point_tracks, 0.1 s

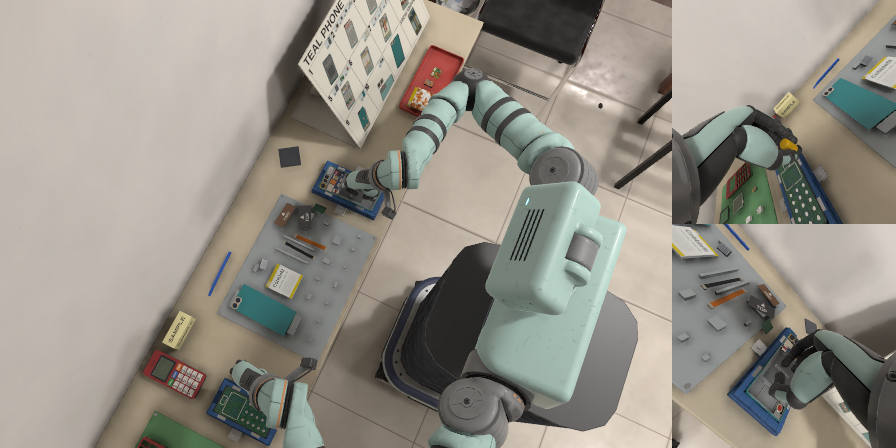R 57 -64 1285, 11 36 92, -91 -34 24, 3, tips 14 28 91, 15 51 92, 6 37 62. L -160 294 1099, 1 29 96, 90 41 -13, 4, tips 12 -31 104, 22 -48 106, 5 -48 105. Base. Camera 1257, 0 -29 -96
0: (356.2, 171.4, 1.174)
1: (364.8, 196.8, 1.282)
2: (355.3, 193.4, 1.288)
3: (0.014, 0.028, 0.091)
4: (0.015, 0.051, 0.092)
5: (0.006, 0.037, 0.062)
10: (242.7, 371.5, 0.984)
11: (258.2, 376.8, 1.097)
12: (247.2, 371.2, 1.100)
13: (0.012, -0.031, 0.104)
14: (0.022, -0.048, 0.106)
15: (0.005, -0.048, 0.105)
base: (0.000, 0.000, 0.000)

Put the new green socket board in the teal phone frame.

0: (350.6, 168.3, 1.174)
1: (358.3, 199.5, 1.278)
2: (342.2, 193.2, 1.286)
3: (0.014, 0.017, 0.090)
4: (0.014, 0.062, 0.092)
10: (242.7, 371.5, 0.984)
11: (257.2, 376.3, 1.097)
12: (248.1, 371.7, 1.100)
13: (0.015, -0.043, 0.100)
14: (0.019, -0.039, 0.103)
15: (0.005, -0.042, 0.102)
